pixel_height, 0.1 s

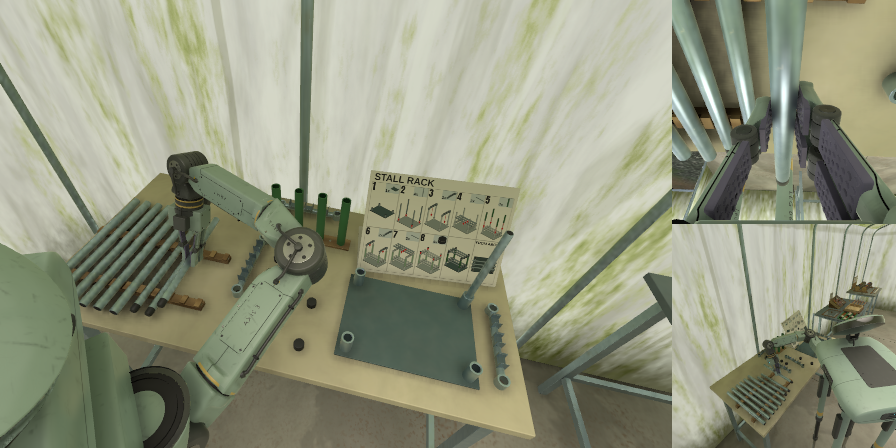R -326 695 560, -9 95 -30, 98 3 -20, 18. Base. Camera 781, 6 70 72, 100 -9 0

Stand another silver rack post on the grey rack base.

R203245120517502502482 B500500500
